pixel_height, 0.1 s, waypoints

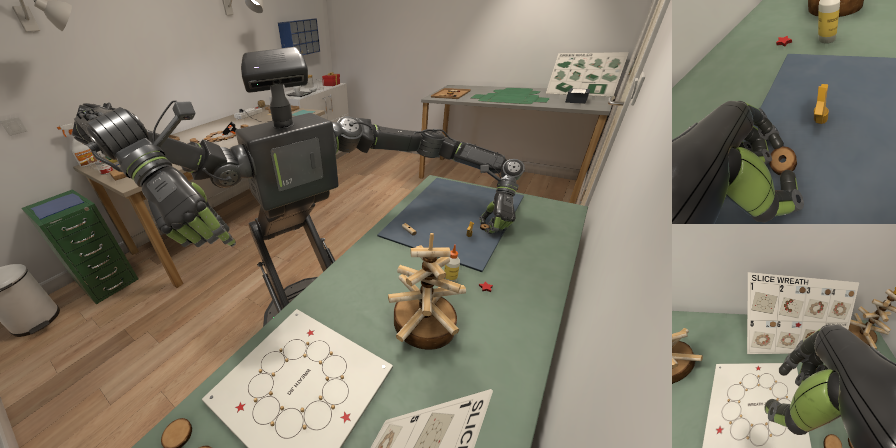R -216 293 444, 38 90 19, 48 -1 -88, 18, tips 15 23 124, 15 70 125, 6 43 75, -10 40 66, -21 39 60. L 453 666 910, -45 89 2, 5 0 100, 15, tips 17 -25 106, 17 -66 108, 6 -44 71, -10 -41 63, -21 -40 57. Base. Camera 671, -5 55 84, 100 9 0

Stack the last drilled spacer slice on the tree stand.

R225232378500500499499t500500500i500500500m500500499r500500500l500500500 L483228006500500500498t500500500i500503499m500500500r500500499l500500500 B500500500
